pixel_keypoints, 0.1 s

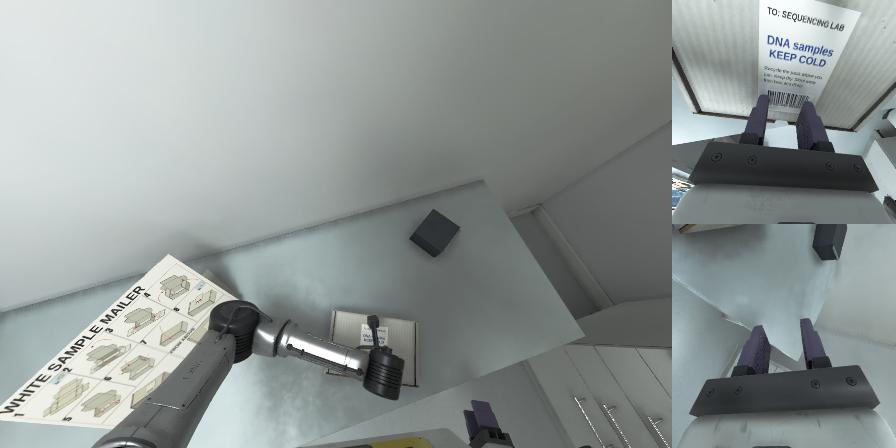R 326 435 567, 11 -51 85, 7 -85 -52, 40. L 96 369 650, 0 41 91, 99 12 -6, 36. Base. Head -6 66. Camera 852, 0 -41 -91

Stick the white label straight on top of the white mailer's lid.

R662875500635788500644771500 L524713472534708477507702478 B500500500 E501500
